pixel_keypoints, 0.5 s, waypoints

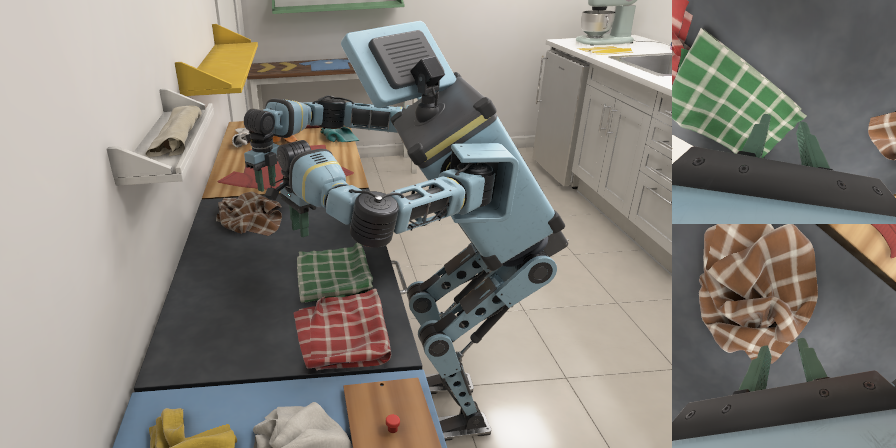R -220 -125 1731, 4 87 49, 67 -39 63, 38. L -97 13 1468, 4 88 46, -53 -38 76, 38. Base. Camera 1600, -4 -88 -46

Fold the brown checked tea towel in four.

R423403476417459485436454470 L473443485470498485483511486 B500500500
